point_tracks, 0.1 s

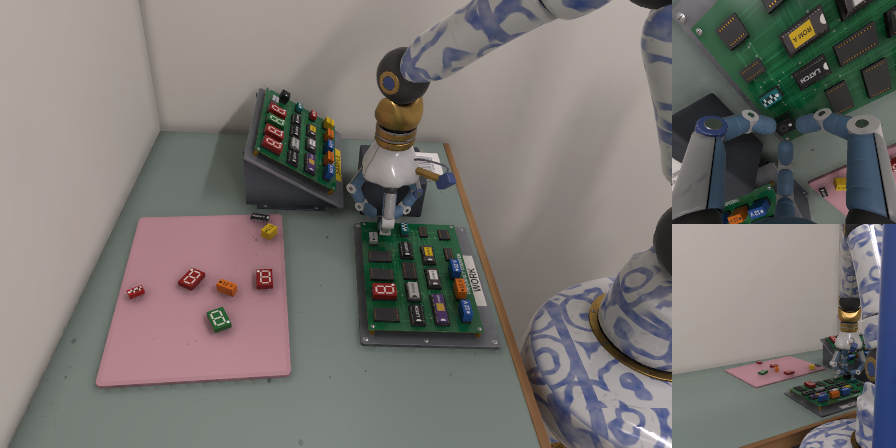R 78 -6 895, -6 78 62, -88 26 -40, 25, tips 0 -18 133, 20 11 132, -17 12 132. Base. Camera 594, 6 -77 -63
0: (391.1, 157.2, 0.820)
1: (393.8, 216.1, 0.904)
2: (370.5, 223.0, 0.886)
3: (0.000, -0.018, 0.133)
4: (0.020, 0.011, 0.132)
5: (-0.017, 0.012, 0.132)
base: (0.000, 0.000, 0.000)

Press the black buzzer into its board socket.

0: (391.4, 154.5, 0.817)
1: (394.3, 213.8, 0.901)
2: (370.6, 220.8, 0.883)
3: (0.000, -0.021, 0.133)
4: (0.018, 0.011, 0.132)
5: (-0.018, 0.011, 0.132)
